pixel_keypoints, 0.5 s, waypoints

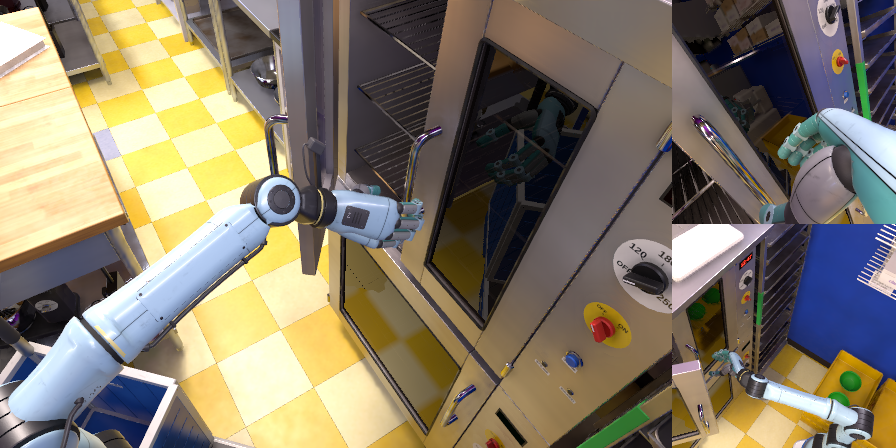R 108 -46 877, 42 -19 89, 86 39 -33, 61, tips 18 16 148, 25 95 149, 5 95 149, -15 96 145, -33 98 130. Camera 1930, 0 -64 -77

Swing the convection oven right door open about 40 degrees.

R550457550555435540584453548t500509500i500489500m500490500r500490500l500490500
